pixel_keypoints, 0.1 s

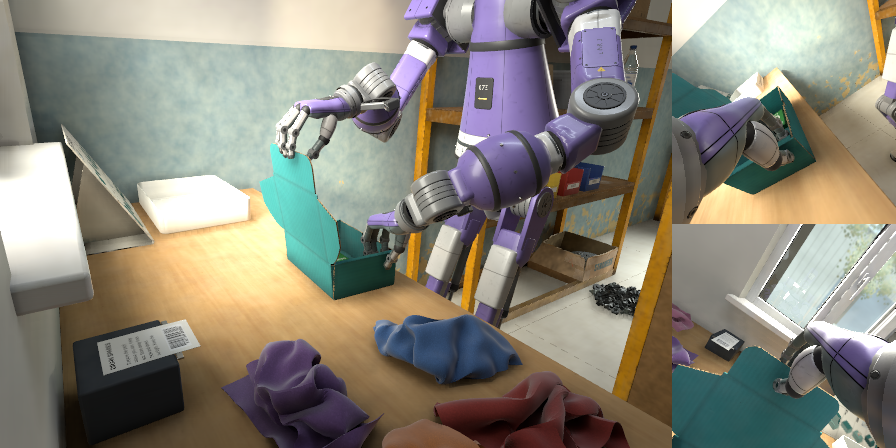R -69 -129 800, -41 91 4, -73 -30 -62, 22, tips 15 29 124, 21 65 126, 4 66 126, -13 66 121. L 99 72 876, -13 87 48, 50 48 -72, 4, tips 15 -34 124, 23 -53 125, 4 -53 125, -12 -55 120. Base. Camera 1155, 2 -94 -33

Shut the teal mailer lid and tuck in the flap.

R488309501470402498454391503t500501500i500497500m500497500r500499500 L559479503550559506545551501t511470487i496518491m501512493r500506497 B500500500
